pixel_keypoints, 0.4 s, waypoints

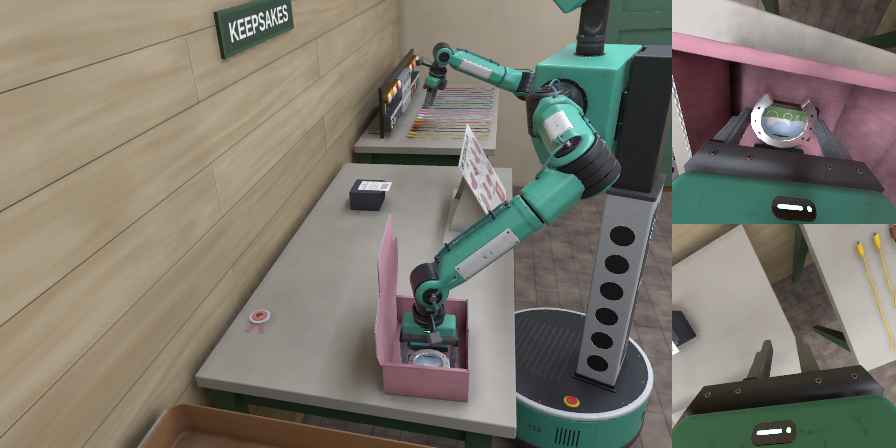R 377 -487 2137, -16 79 59, 53 -44 73, 34. L 207 308 1174, 8 88 47, -98 -3 22, 93. Base. Camera 861, -8 -88 -46

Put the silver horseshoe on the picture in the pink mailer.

R599278500 L591642503568703502615709503 B500500500
